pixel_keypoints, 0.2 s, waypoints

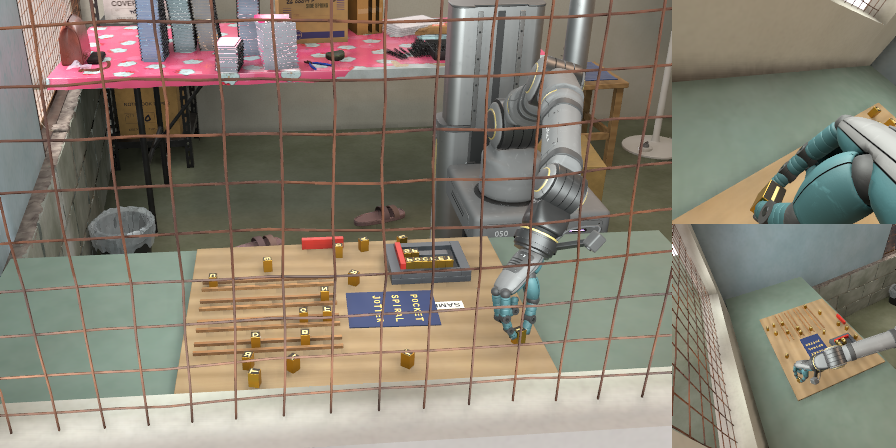R 266 155 1174, 13 97 23, -89 21 -41, 5, tips 13 26 104, 13 50 105, 5 37 57. Base. Camera 743, -1 -89 -45

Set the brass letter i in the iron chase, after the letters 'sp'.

R647503542661611542653619541t501512496i502489496m500500498 B500500500
